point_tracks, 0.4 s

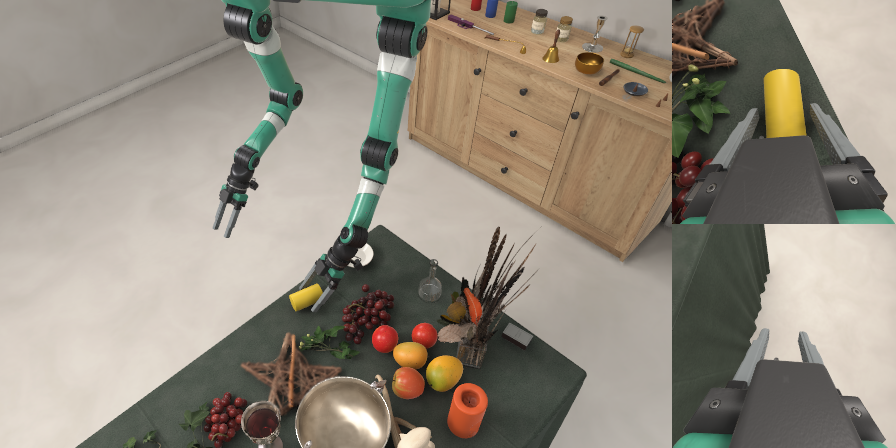R -355 18 1660, -37 88 29, -75 -46 47, 43. L -78 215 1568, -53 75 40, -44 -64 63, 76. Base. Camera 1306, -4 -69 -73
0: (233.0, 194.1, 1.626)
1: (227.6, 233.6, 1.645)
2: (214.4, 224.1, 1.675)
10: (329.9, 266.9, 1.520)
11: (302.1, 284.6, 1.598)
12: (315.4, 308.4, 1.538)
base: (0.000, 0.000, 0.000)

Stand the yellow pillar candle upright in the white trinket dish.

0: (233.0, 194.1, 1.626)
1: (227.5, 233.6, 1.645)
2: (214.4, 224.1, 1.675)
10: (329.9, 266.8, 1.520)
11: (304.5, 288.5, 1.588)
12: (313.1, 303.9, 1.549)
